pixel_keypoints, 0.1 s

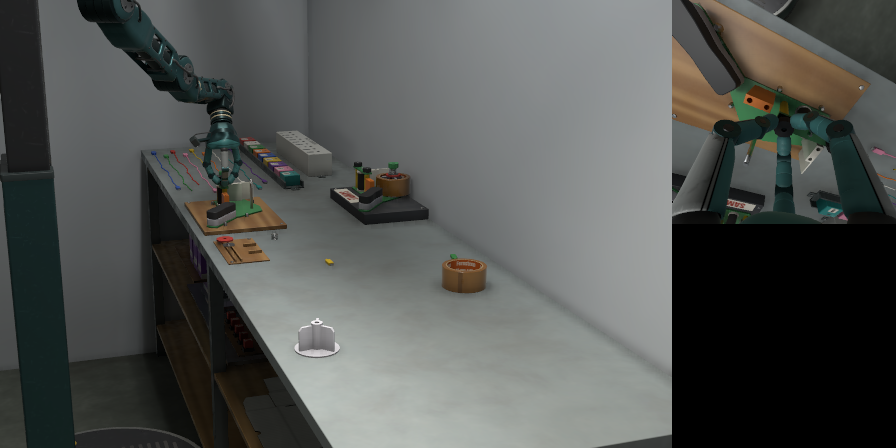R -309 -121 2749, 0 96 27, -21 -26 94, 19, tips 0 -17 152, 15 9 152, -16 9 152. Base. Camera 1526, 0 -96 -27

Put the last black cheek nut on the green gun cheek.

R386370500388435501387432498t500499500
